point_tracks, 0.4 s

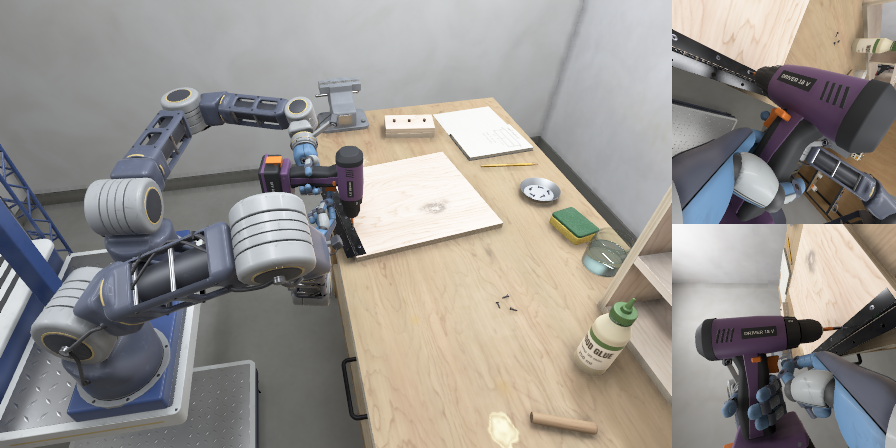R -47 -61 949, -34 -93 12, 51 -7 86, 0, tips 27 66 80, 24 89 104, 5 34 54, -9 32 49. L -55 -95 927, -2 42 -91, -20 -89 -41, 22, tips 12 -23 103, 18 -64 104, 4 -51 104, -11 -54 100. Camera 759, -4 -73 -68
0: (331.8, 246.3, 0.934)
1: (311.3, 195.9, 0.940)
2: (316.2, 195.8, 0.958)
3: (0.027, 0.066, 0.080)
4: (0.024, 0.089, 0.104)
5: (0.005, 0.034, 0.054)
6: (-0.009, 0.032, 0.049)
10: (313.2, 163.1, 1.036)
11: (307.6, 170.2, 0.918)
12: (312.0, 188.2, 0.936)
13: (0.012, -0.023, 0.103)
14: (0.018, -0.064, 0.104)
15: (0.004, -0.051, 0.104)
16: (-0.011, -0.054, 0.100)

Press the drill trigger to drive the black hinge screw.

0: (330.9, 243.1, 0.926)
1: (310.3, 192.3, 0.932)
2: (315.3, 192.2, 0.950)
3: (0.028, 0.065, 0.080)
4: (0.024, 0.093, 0.102)
6: (-0.008, 0.031, 0.050)
10: (314.0, 162.9, 1.036)
11: (309.0, 173.7, 0.922)
12: (311.8, 185.1, 0.933)
13: (0.012, -0.044, 0.096)
14: (0.018, -0.052, 0.102)
15: (0.004, -0.043, 0.101)
16: (-0.010, -0.050, 0.099)
